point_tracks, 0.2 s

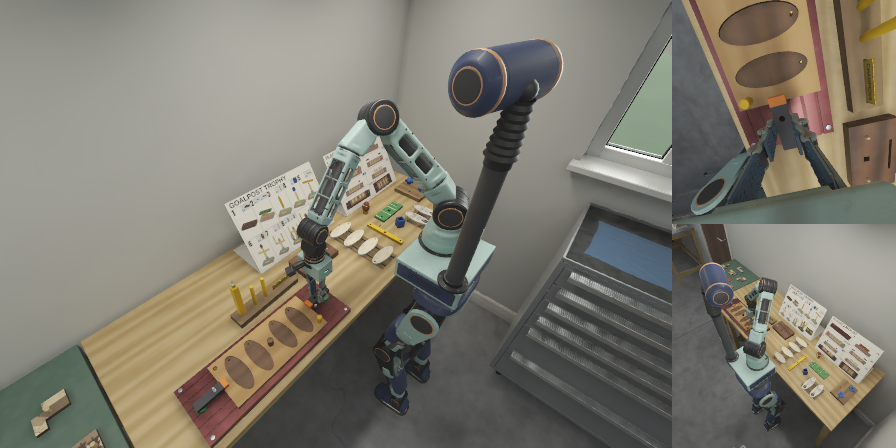R -64 232 1047, 0 75 66, -74 -44 50, 25. Base. Camera 942, 0 -76 -65
0: (314.3, 268.9, 0.968)
1: (320.8, 296.3, 1.036)
2: (311.1, 288.9, 1.059)
base: (0.000, 0.000, 0.000)

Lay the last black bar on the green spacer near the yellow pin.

0: (314.7, 270.9, 0.974)
1: (318.2, 296.0, 1.048)
2: (313.9, 292.6, 1.058)
